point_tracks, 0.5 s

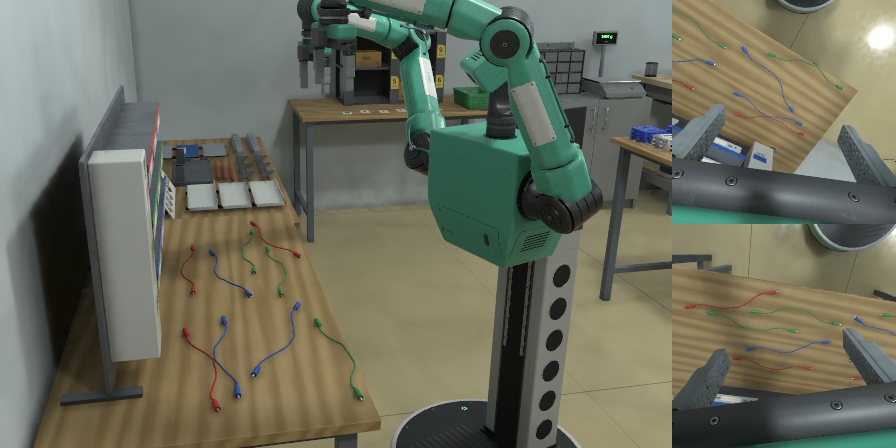R -60 -383 1983, 0 94 33, 51 29 -81, 110. L -5 -305 1523, 0 94 33, 51 29 -81, 110. Base. Camera 822, 0 -94 -33
0: (313.1, 41.6, 1.943)
1: (302.5, 82.8, 2.035)
2: (325.2, 88.9, 1.930)
10: (332.4, 22.8, 1.482)
11: (348.5, 84.8, 1.470)
12: (317.5, 77.2, 1.575)
base: (0.000, 0.000, 0.000)

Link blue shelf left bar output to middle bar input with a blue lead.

0: (313.5, 41.5, 1.945)
1: (302.8, 82.7, 2.037)
2: (325.6, 88.7, 1.932)
10: (333.3, 22.2, 1.485)
11: (349.3, 84.1, 1.472)
12: (318.3, 76.6, 1.577)
base: (0.020, 0.015, -0.040)
